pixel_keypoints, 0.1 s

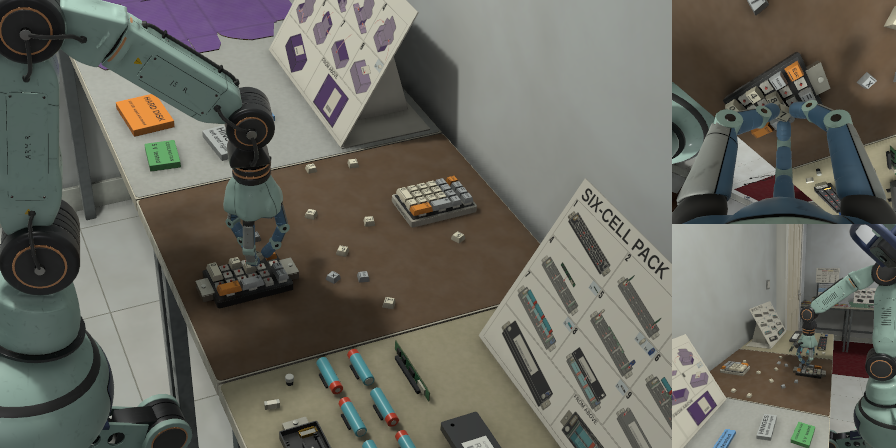R -129 45 1815, 1 80 59, 78 36 -50, 14, tips 0 -15 146, 14 8 146, -13 7 146. Base. Camera 1199, 1 -80 -61

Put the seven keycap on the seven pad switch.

R409444507410529506416539508t500503499i495498498m505498498 B500500500
